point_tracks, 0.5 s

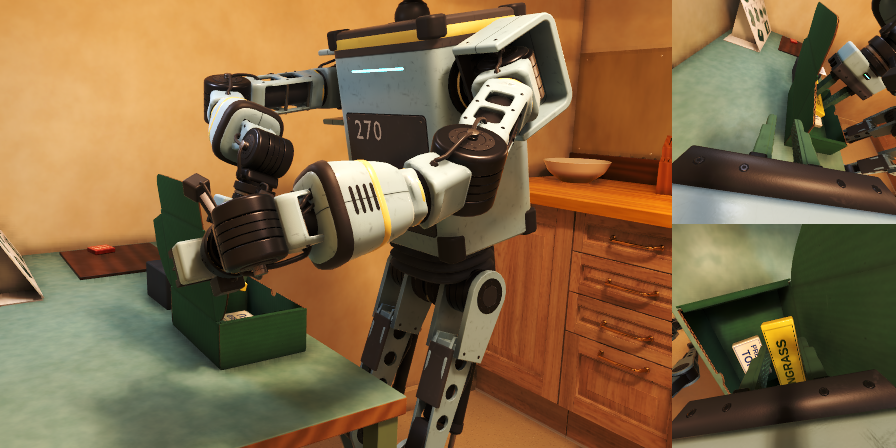R -177 82 1018, -30 95 0, -79 -25 -56, 38. L -183 65 840, -44 27 86, 85 -18 49, 22. Base. Camera 1205, 2 -98 -19
0: (249.1, 203.5, 1.018)
1: (243.0, 276.6, 1.035)
2: (211.4, 269.5, 1.002)
10: (225.3, 251.2, 0.737)
11: (214.7, 267.9, 0.850)
12: (184.8, 274.6, 0.829)
base: (0.000, 0.000, 0.000)

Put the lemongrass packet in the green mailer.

0: (251.0, 204.7, 1.011)
1: (242.7, 278.0, 1.025)
2: (214.3, 271.3, 0.996)
10: (225.3, 251.2, 0.738)
11: (214.6, 268.0, 0.851)
12: (184.7, 274.7, 0.830)
